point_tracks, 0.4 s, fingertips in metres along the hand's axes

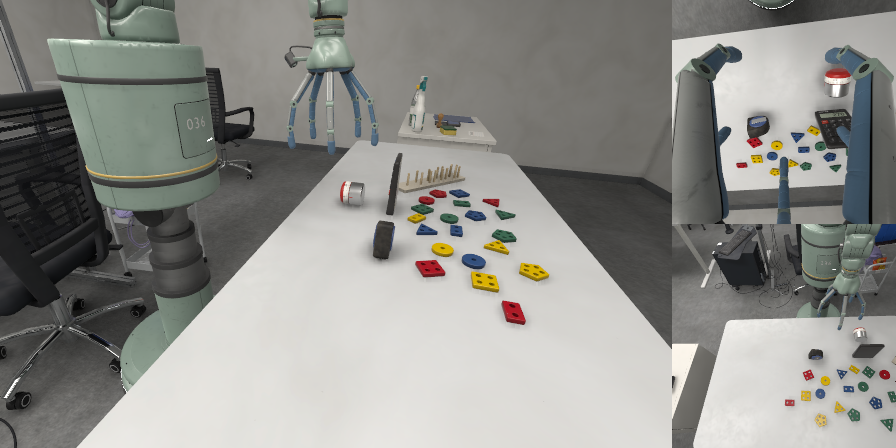R -4 -185 720, 4 91 42, 96 -15 22, 168, tips 0 -91 192, 86 -28 192, 53 73 192, -53 73 192, -86 -28 192. Camera 365, 4 -89 -45
0: (330.3, 78.9, 0.669)
1: (290.3, 142.6, 0.699)
2: (373.2, 134.7, 0.741)
3 thumb: (0.000, -0.091, 0.192)
4 index: (0.086, -0.028, 0.192)
5 middle: (0.053, 0.073, 0.192)
6 ring: (-0.053, 0.073, 0.192)
7 little: (-0.086, -0.028, 0.192)

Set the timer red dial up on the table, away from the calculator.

0: (334.4, 91.3, 0.781)
1: (305.8, 143.9, 0.841)
2: (370.5, 140.4, 0.823)
3 thumb: (0.000, -0.079, 0.192)
4 index: (0.072, -0.024, 0.192)
5 middle: (0.045, 0.061, 0.192)
6 ring: (-0.044, 0.061, 0.192)
7 little: (-0.072, -0.023, 0.192)
